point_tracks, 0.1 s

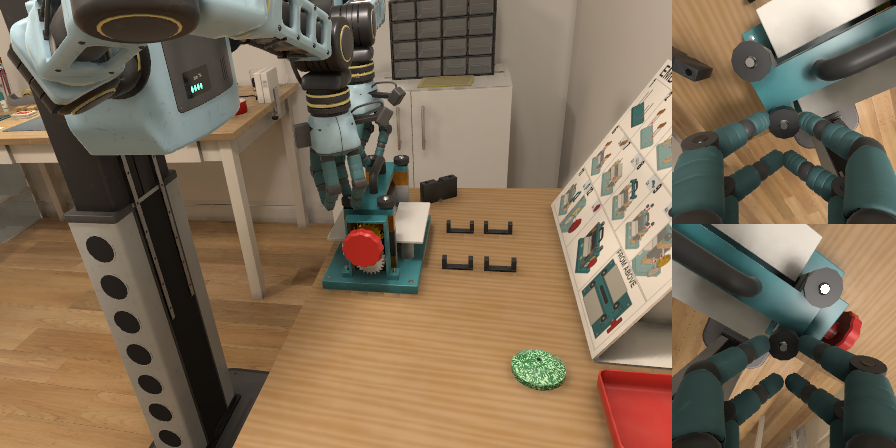R 5 -38 754, 10 88 47, 32 42 -85, 21, tips 19 -19 130, 19 19 130, -19 9 127, -19 -8 127. L 51 -125 913, 11 88 46, -64 41 -64, 21, tips 19 19 130, 19 -19 130, -19 -7 126, -19 6 125. Base. Camera 1257, -10 -88 -46
0: (329.7, 119.6, 0.698)
1: (334.0, 192.5, 0.772)
2: (342.8, 202.8, 0.737)
3: (0.019, -0.019, 0.130)
4: (0.019, 0.019, 0.130)
5: (-0.019, 0.009, 0.127)
6: (-0.019, -0.008, 0.127)
10: (357.2, 87.6, 0.858)
11: (356.0, 157.8, 0.900)
12: (369.8, 150.4, 0.926)
13: (0.019, 0.019, 0.130)
14: (0.019, -0.019, 0.130)
15: (-0.019, -0.007, 0.126)
16: (-0.019, 0.006, 0.125)
base: (0.000, 0.000, 0.000)

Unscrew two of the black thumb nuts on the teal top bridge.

0: (335.0, 121.1, 0.690)
1: (335.8, 198.9, 0.752)
2: (350.9, 201.4, 0.739)
3: (0.019, -0.014, 0.129)
4: (0.019, 0.012, 0.128)
5: (-0.019, 0.013, 0.128)
6: (-0.019, -0.012, 0.128)
10: (353.9, 89.1, 0.848)
11: (360.2, 158.8, 0.892)
12: (359.7, 153.7, 0.915)
13: (0.018, 0.007, 0.126)
14: (0.019, -0.001, 0.123)
15: (-0.019, -0.003, 0.125)
16: (-0.019, 0.003, 0.124)
